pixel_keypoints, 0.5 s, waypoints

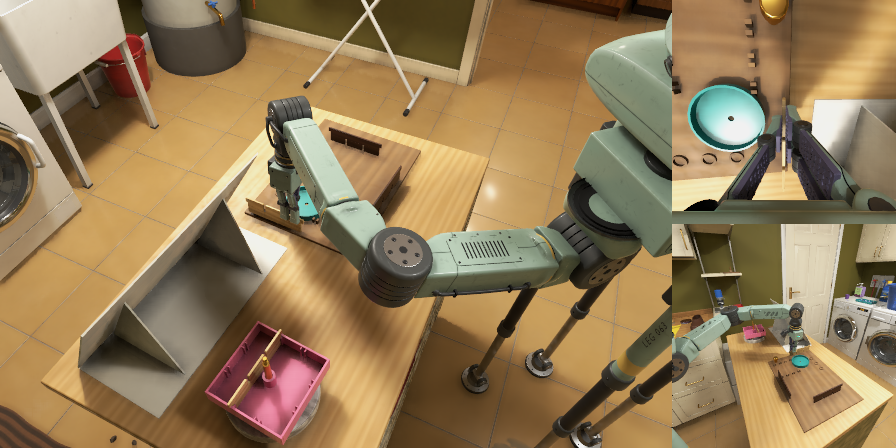R -98 -24 1075, -5 72 70, -45 61 -65, 3. Base. Camera 861, 0 -65 -76

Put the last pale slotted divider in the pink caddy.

R461405469464468470459475474 B500500500
